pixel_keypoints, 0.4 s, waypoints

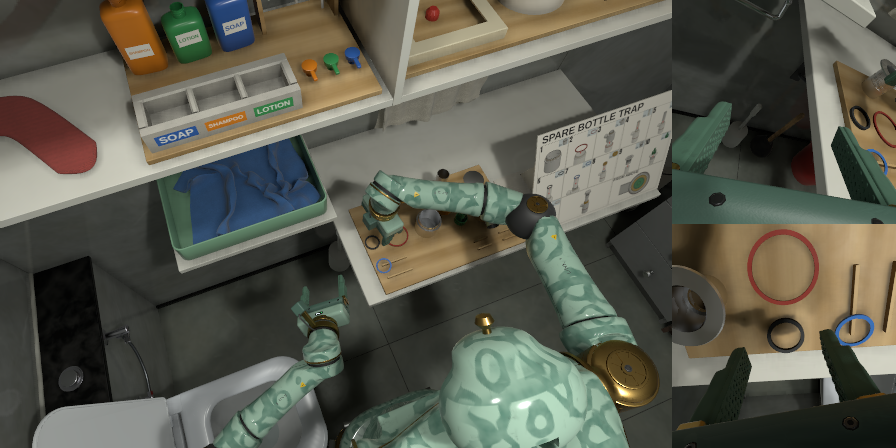R 109 17 1118, 0 42 91, 49 79 -37, 58. L -30 153 1072, -2 -59 81, 92 -33 -22, 84. Base. Camera 1898, -1 -43 -90

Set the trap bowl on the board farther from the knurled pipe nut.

R594451493573467495596506491 L532627498563571484521562486 B500500500
